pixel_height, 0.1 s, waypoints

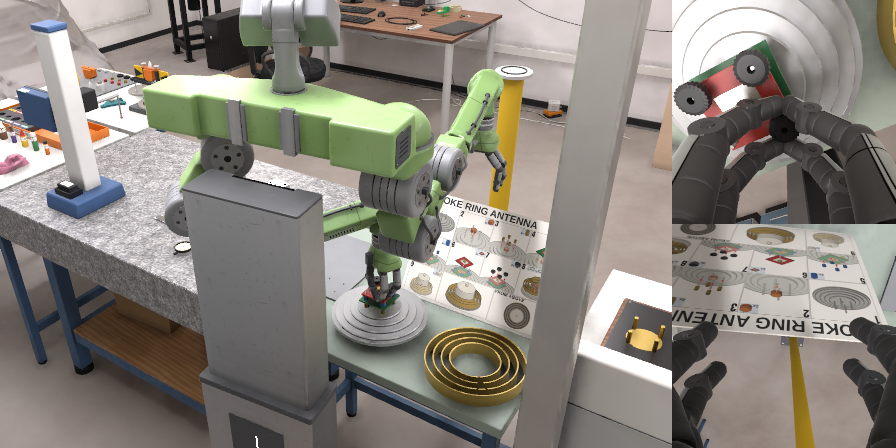R 354 795 1579, 0 100 0, -88 0 47, 100, tips 18 -58 146, 18 58 147, -18 58 147, -18 -58 147. L 98 1012 1379, 0 100 0, 47 0 -89, 0, tips 19 4 146, 18 -6 146, -18 -5 147, -18 5 147. Base. Camera 1139, -1 50 86, 100 2 0

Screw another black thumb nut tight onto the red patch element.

R475179344500500500501t500500501i500500500m500500500r500500500 L382292127500566500500t500483490i500525486m500525485r500474485 B500500500
